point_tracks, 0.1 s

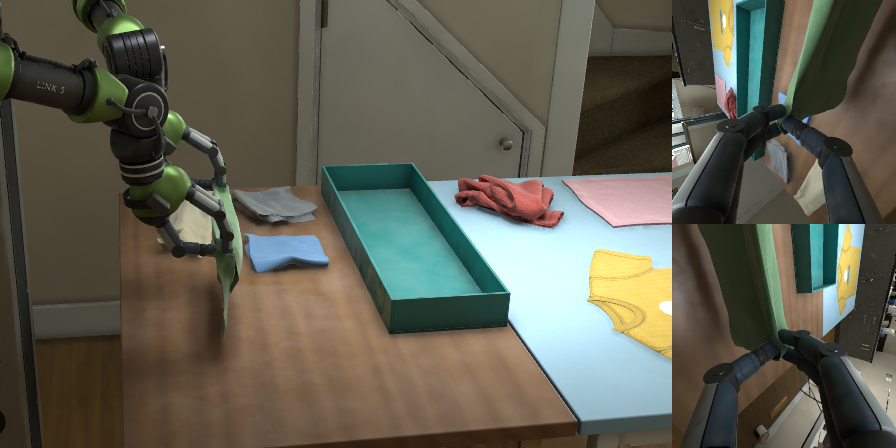R -161 27 1478, 70 60 40, 70 -68 -21, 0, tips 0 -12 143, 12 1 146, -12 3 146. L -194 -69 1672, 70 59 41, -67 74 9, 0, tips 0 6 146, 12 -6 147, -12 -8 146. Base. Camera 788, 4 -92 -39
0: (155.2, 190.2, 1.430)
1: (215.7, 247.1, 1.480)
2: (225.4, 237.5, 1.476)
3: (0.000, -0.012, 0.143)
4: (0.012, 0.001, 0.146)
5: (-0.012, 0.003, 0.146)
10: (154.5, 132.6, 1.623)
11: (208.4, 184.3, 1.673)
12: (216.7, 175.0, 1.671)
13: (0.000, 0.006, 0.146)
14: (0.012, -0.006, 0.147)
15: (-0.012, -0.008, 0.146)
base: (0.000, 0.000, 0.000)

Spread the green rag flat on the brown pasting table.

0: (139.1, 186.9, 1.423)
1: (195.2, 248.4, 1.474)
2: (205.9, 239.3, 1.470)
3: (0.000, -0.004, 0.140)
4: (0.012, -0.006, 0.142)
5: (-0.012, -0.005, 0.142)
10: (140.4, 128.3, 1.617)
11: (190.2, 184.4, 1.668)
12: (199.3, 175.6, 1.667)
13: (0.000, -0.009, 0.139)
14: (0.012, 0.005, 0.142)
15: (-0.012, 0.000, 0.143)
